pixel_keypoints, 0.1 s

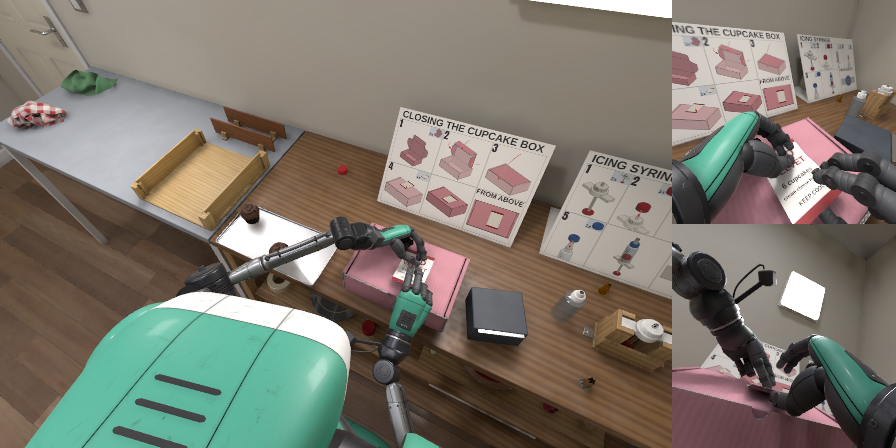R 177 132 880, 28 -52 81, 26 -77 -58, 34, tips 14 18 124, 23 67 125, 6 67 125, -10 39 63, -22 39 58. L 211 90 936, 62 72 31, -66 69 -30, 3, tips 15 -37 125, 23 -56 125, 6 -53 123, -10 -40 66, -21 -39 60. Base. Camera 913, -7 -61 -79

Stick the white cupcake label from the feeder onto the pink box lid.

R561644483565599483572579488t502503500i500501500m500500500r500500501l500500501 L554503508576560507583548509t500501500m499494505r500500500l500500500 B500500500
